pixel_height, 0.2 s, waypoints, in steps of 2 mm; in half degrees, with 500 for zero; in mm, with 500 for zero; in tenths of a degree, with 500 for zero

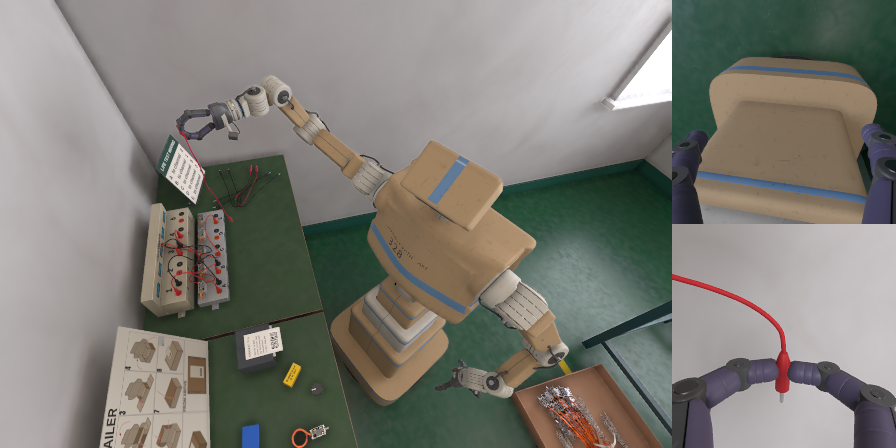R -420 535 719, -83 7 -55, 14 -93 -33, 5, tips 0 -12 131, 0 10 130. L 500 1388 283, -4 96 26, -73 15 -66, 126, tips 0 75 146, 0 -74 147. Base. Camera 1890, 2 80 61, 100 -2 0

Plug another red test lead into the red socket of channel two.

R180130679494501496495t500514492i500476480 L448374251500500500500
